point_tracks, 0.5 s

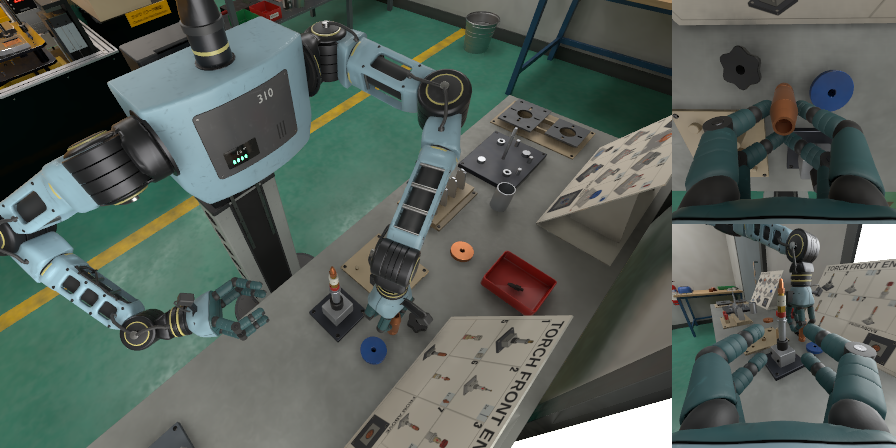R -154 158 682, 98 -21 8, 21 77 -60, 40, tips 19 -28 131, 19 28 131, -19 28 131, -19 -28 131. L 112 197 745, 6 60 80, -72 58 -39, 19, tips 18 17 130, 19 -18 130, -19 -6 127, -19 6 126. Base. Camera 782, -6 -60 -79
0: (196.8, 316.0, 0.672)
1: (256.4, 289.0, 0.700)
2: (258.7, 316.2, 0.664)
3: (0.019, -0.028, 0.131)
4: (0.019, 0.028, 0.131)
5: (-0.019, 0.028, 0.131)
6: (-0.019, -0.028, 0.131)
10: (390.2, 288.5, 0.649)
11: (380.4, 319.6, 0.737)
12: (392.2, 307.3, 0.752)
13: (0.018, 0.017, 0.130)
14: (0.019, -0.018, 0.130)
15: (-0.019, -0.006, 0.127)
16: (-0.019, 0.006, 0.126)
base: (0.000, 0.000, 0.000)

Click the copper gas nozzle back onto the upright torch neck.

0: (196.7, 315.8, 0.672)
1: (256.3, 288.8, 0.700)
2: (258.6, 316.1, 0.664)
5: (-0.019, 0.029, 0.131)
6: (-0.019, -0.029, 0.131)
10: (395.7, 251.1, 0.545)
11: (386.2, 289.9, 0.635)
12: (394.5, 281.7, 0.645)
13: (0.019, -0.005, 0.120)
14: (0.019, 0.015, 0.113)
15: (-0.019, 0.013, 0.115)
16: (-0.019, -0.013, 0.115)
